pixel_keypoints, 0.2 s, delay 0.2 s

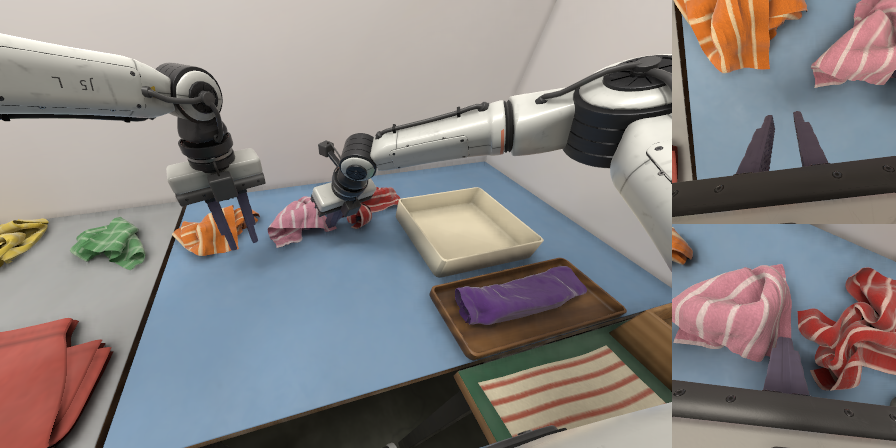R -13 -5 638, -21 41 89, 88 -33 36, 0. L -184 28 477, 1 74 67, 88 -33 36, 29. Base. Head -15 42. Camera 439, 0 -74 -67

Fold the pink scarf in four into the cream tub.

R510477483496512484502509485 L387443502419514502393527502 B500500500 E500500
